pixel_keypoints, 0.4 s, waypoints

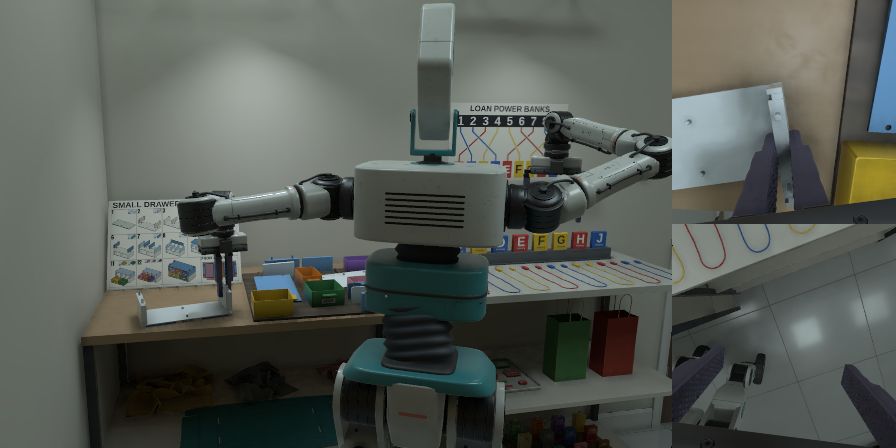R 603 -21 1624, -1 98 19, 96 6 -26, 128. L -317 193 1648, -1 98 19, 91 -7 41, 13. Base. Camera 1416, 1 -98 -19

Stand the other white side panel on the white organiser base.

R716423500 L387544501392604500385606503 B500500500
